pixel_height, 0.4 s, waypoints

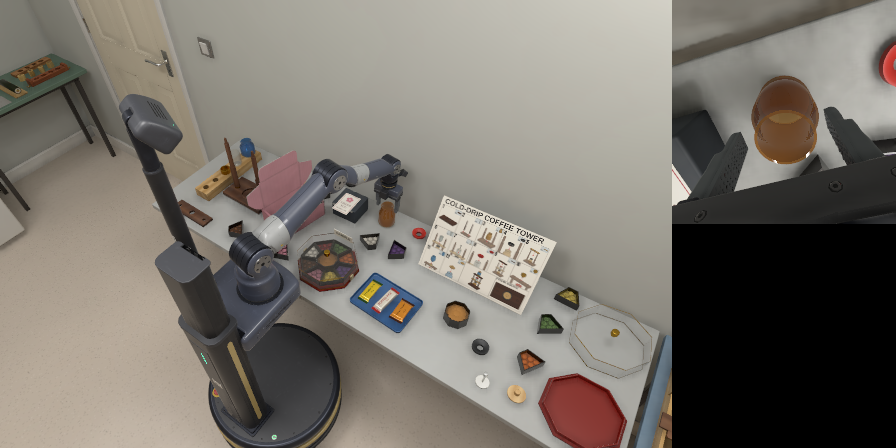R 166 1378 1381, 0 100 0, 82 -1 -58, 76. Base. Camera 1476, -3 73 68, 100 4 0

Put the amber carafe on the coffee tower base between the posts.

R387205094500500500500 B500500500
